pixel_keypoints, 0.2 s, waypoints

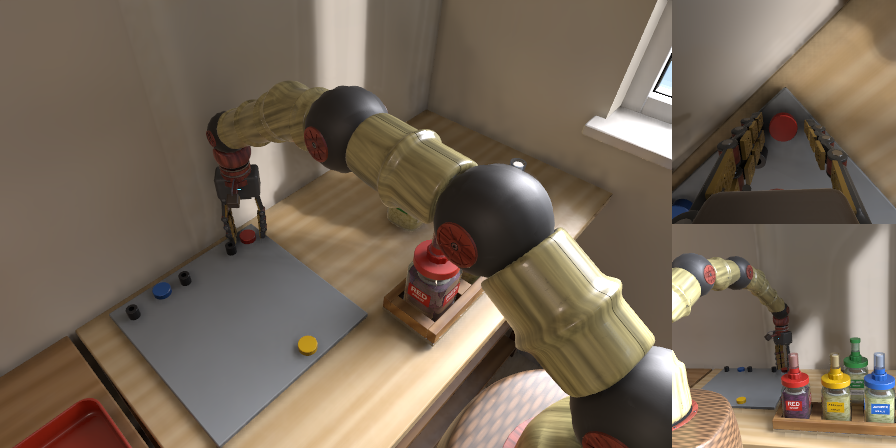R -211 17 1157, 1 72 70, 100 -7 6, 56. Base. Camera 854, -1 -72 -70

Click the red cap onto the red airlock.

R404452501401511502421508500 B500500500
